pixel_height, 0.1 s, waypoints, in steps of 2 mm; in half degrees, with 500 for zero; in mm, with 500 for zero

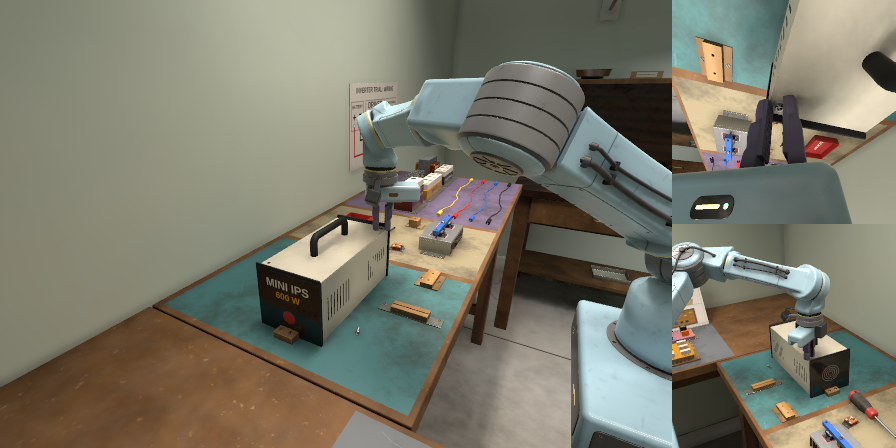R 86 278 702, 0 100 0, -100 0 3, 12. Camera 1209, 0 37 93, 100 1 0

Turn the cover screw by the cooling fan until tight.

R378223465500490500488
